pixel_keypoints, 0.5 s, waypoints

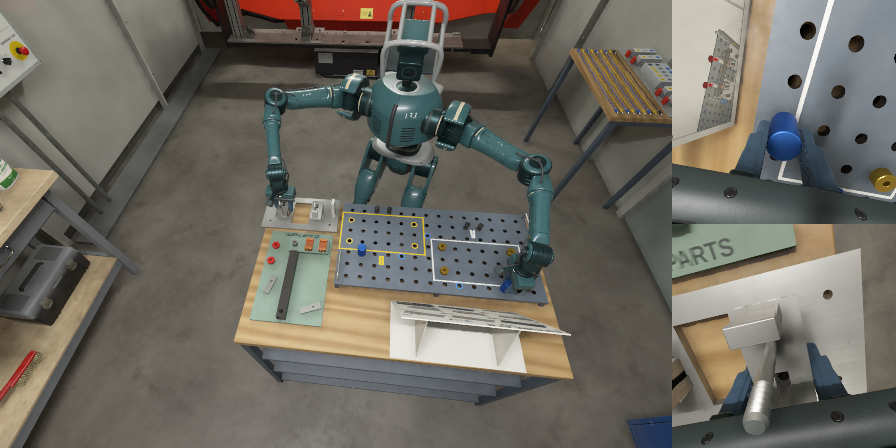R -215 -65 1350, 3 58 81, -99 -7 8, 45. L 581 207 1083, 3 57 82, 11 -82 57, 31. Base. Camera 1915, -3 -57 -82

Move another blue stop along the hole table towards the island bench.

R443447498455475499442475499 L664543488649566482650574497 B500500500
